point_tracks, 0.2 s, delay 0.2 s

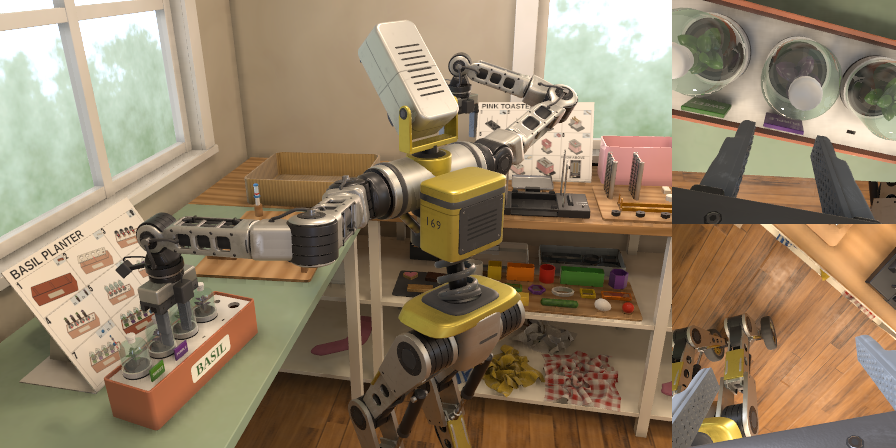R 361 -258 1762, 5 92 39, 81 -27 52, 110. L -307 208 1154, 6 92 38, 42 -37 83, 46. Base. Camera 1583, -6 -92 -39
0: (458.2, 95.0, 1.715)
1: (441.3, 140.0, 1.728)
2: (472.4, 131.7, 1.795)
10: (165.9, 275.5, 1.108)
11: (187.0, 321.8, 1.182)
12: (165.1, 339.6, 1.127)
base: (0.000, 0.000, 0.000)

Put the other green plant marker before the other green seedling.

0: (458.3, 95.0, 1.715)
1: (441.4, 140.0, 1.728)
2: (472.4, 131.7, 1.795)
10: (173.4, 230.8, 1.131)
11: (193.3, 279.0, 1.204)
12: (172.6, 294.4, 1.150)
